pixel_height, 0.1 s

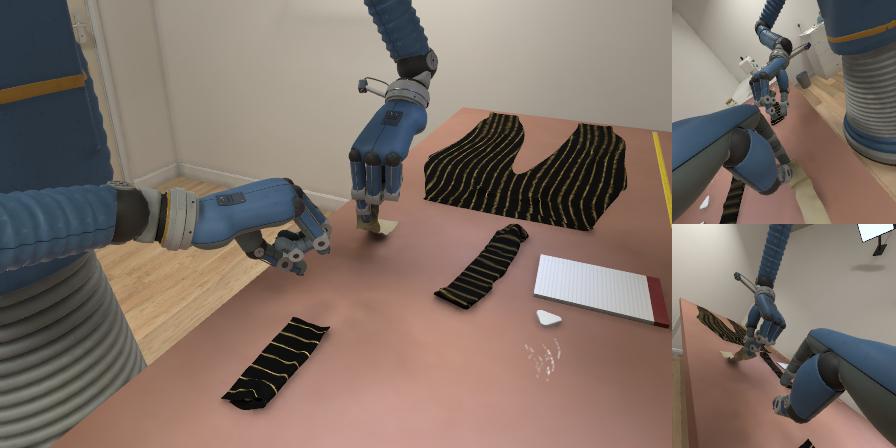R -47 432 720, 53 81 25, 78 -58 23, 11, tips 27 49 198, 29 101 200, 11 70 120, -18 64 107. L 72 433 895, -3 100 -9, 43 9 90, 0, tips 27 -62 195, 30 -89 197, 12 -72 101, -18 -68 90. Camera 521, 0 46 89, 100 0 0

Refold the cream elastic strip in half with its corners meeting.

R307253089500500500501t500500500i500500500m500500500r500500500 L376190124497500503500t500497499i500503499m500501500r500500500
